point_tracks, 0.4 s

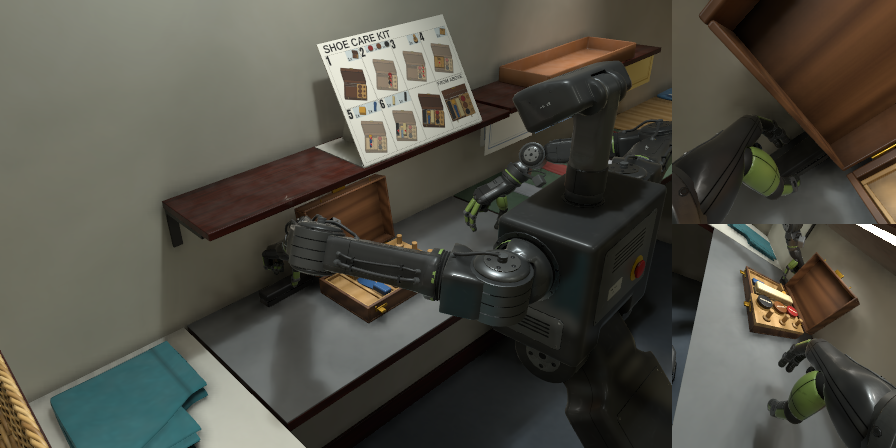R 406 3 1649, -3 88 47, -100 1 -9, 50, tips 15 14 124, 24 79 125, 7 79 125, -10 40 66, -22 38 59. L -127 131 1549, -2 82 57, 64 44 -63, 50, tips 15 -14 124, 24 -79 125, 7 -80 125, -10 -40 66, -21 -39 60. Base. Camera 913, -6 -87 -48
0: (491.0, 184.0, 1.593)
1: (496.9, 224.1, 1.653)
2: (471.8, 224.4, 1.646)
3: (0.015, 0.014, 0.124)
4: (0.024, 0.079, 0.125)
5: (0.007, 0.079, 0.125)
6: (-0.010, 0.040, 0.066)
7: (-0.022, 0.038, 0.059)
10: (284.0, 236.1, 1.481)
11: (293.6, 281.2, 1.527)
12: (277.3, 267.5, 1.571)
13: (0.015, -0.014, 0.124)
14: (0.024, -0.079, 0.125)
15: (0.007, -0.080, 0.125)
16: (-0.010, -0.040, 0.066)
17: (-0.021, -0.039, 0.060)
base: (0.000, 0.000, 0.000)

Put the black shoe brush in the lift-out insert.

0: (491.1, 184.0, 1.593)
1: (497.0, 224.1, 1.653)
2: (471.7, 224.4, 1.646)
4: (0.024, 0.080, 0.125)
7: (-0.021, 0.038, 0.059)
10: (286.5, 234.5, 1.494)
11: (295.6, 280.1, 1.537)
12: (279.0, 267.1, 1.581)
14: (0.024, -0.080, 0.125)
15: (0.007, -0.080, 0.126)
